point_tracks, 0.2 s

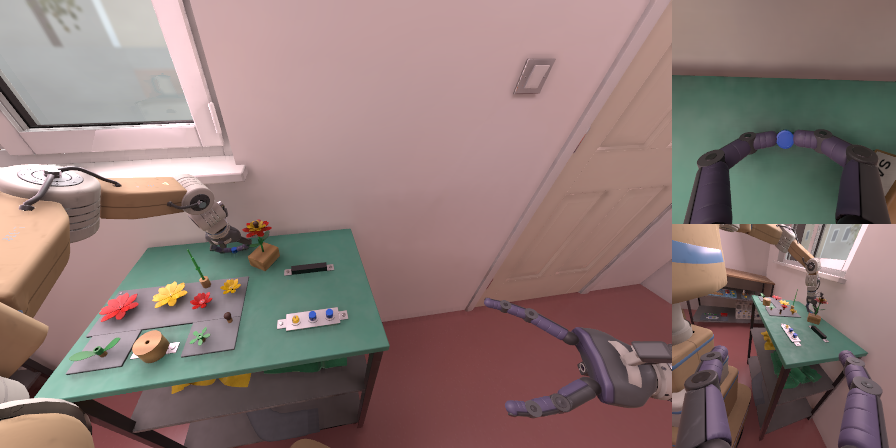R 261 194 347, -94 1 35, 23 -73 65, 126, tips 0 -74 146, 0 74 147. L -344 90 760, -9 49 86, 97 -13 18, 14, tips 0 17 130, 0 -14 131. Base. Camera 531, 0 -80 -60
0: (609.0, 364.4, 0.305)
1: (517.1, 407.3, 0.300)
2: (492.9, 302.9, 0.394)
3: (0.000, -0.074, 0.146)
4: (0.000, 0.074, 0.147)
10: (221.6, 233.6, 0.657)
11: (239.1, 248.8, 0.763)
12: (228.4, 250.4, 0.757)
13: (0.000, 0.017, 0.130)
14: (0.000, -0.014, 0.131)
base: (0.000, 0.000, 0.000)

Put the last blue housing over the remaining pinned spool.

0: (609.2, 364.6, 0.305)
1: (517.2, 407.5, 0.300)
2: (493.1, 303.0, 0.394)
10: (218.7, 227.9, 0.641)
11: (234.8, 244.6, 0.746)
12: (228.4, 245.5, 0.743)
13: (0.000, 0.014, 0.129)
14: (0.000, -0.010, 0.129)
